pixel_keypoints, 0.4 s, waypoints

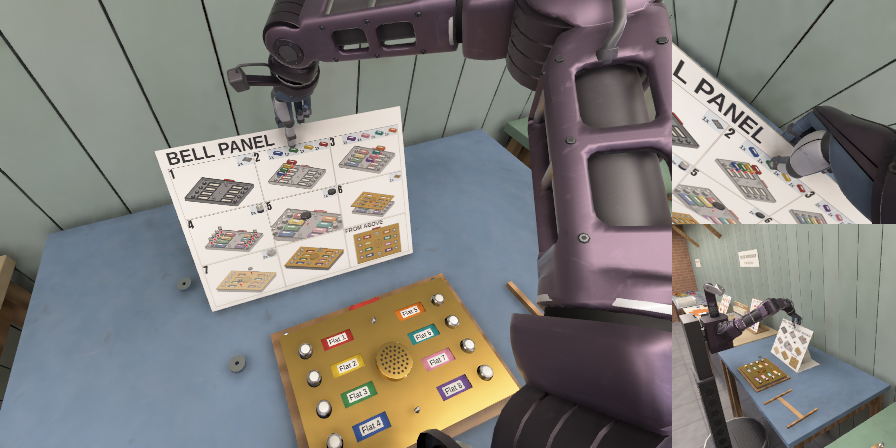R -78 -146 541, 5 74 67, -32 -62 72, 2, tips 13 31 105, 20 46 106, 5 45 106, -8 34 56, -18 32 50. Base. Camera 563, 0 -65 -76

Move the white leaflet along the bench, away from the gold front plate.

R446254419459379434456372429t502520492i498490496m499490494r500500497l500501499 B500500500
